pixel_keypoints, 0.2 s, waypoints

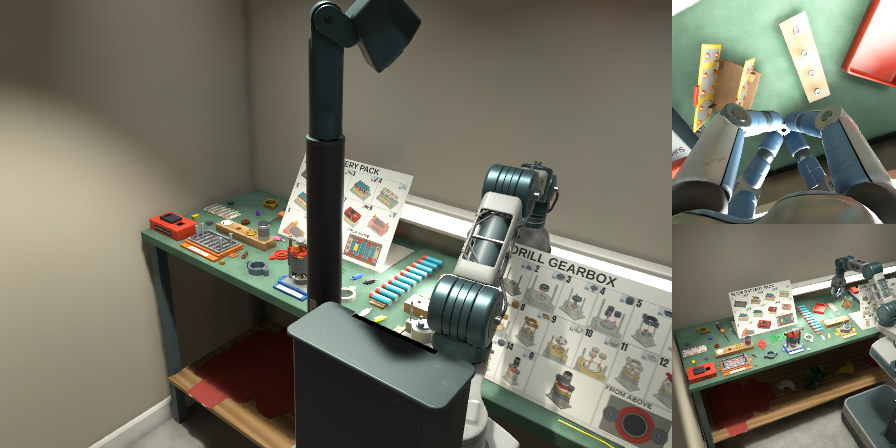R 495 145 1439, -1 91 41, 31 -39 87, 12, tips 0 -16 157, 15 0 158, 0 15 158, -15 0 158. Base. Camera 791, 1 -91 -41

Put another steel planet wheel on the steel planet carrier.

R693519493686583496686577491t500500500i499500500m500499500r502500499 B500500500
